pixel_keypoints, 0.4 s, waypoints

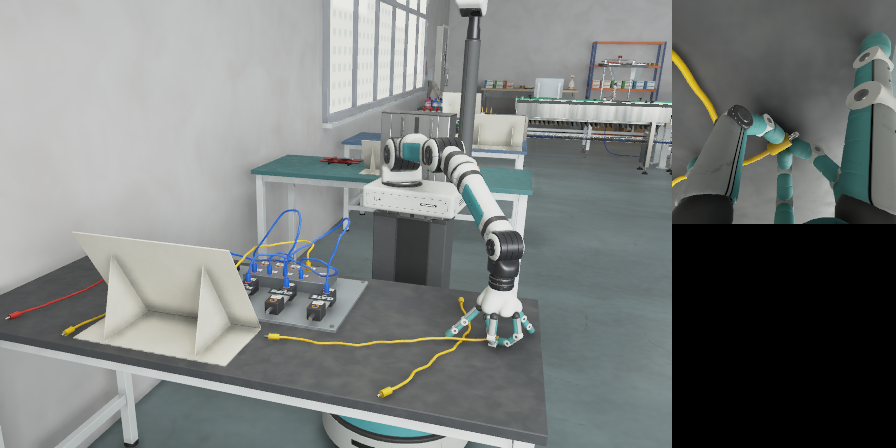R 394 293 1397, -1 96 29, 13 29 -95, 11, tips 0 -13 131, 108 -35 133, 8 12 131, -7 12 131, -108 -35 134. Base. Camera 1499, 1 -96 -29

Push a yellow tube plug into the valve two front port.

R662608500655672496658677504t500513490i492503507m493488490r507488490l508503506 B500500500
